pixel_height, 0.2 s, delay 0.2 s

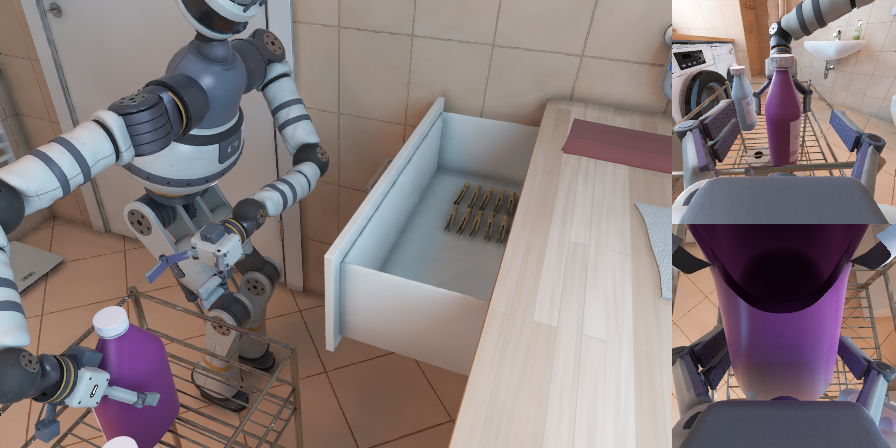R -347 723 569, 27 78 56, 90 0 -44, 118. L -282 635 706, -45 7 -89, -89 1 46, 110. Camera 739, 0 58 82, 100 0 0

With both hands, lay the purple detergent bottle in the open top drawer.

R124383016500500500456
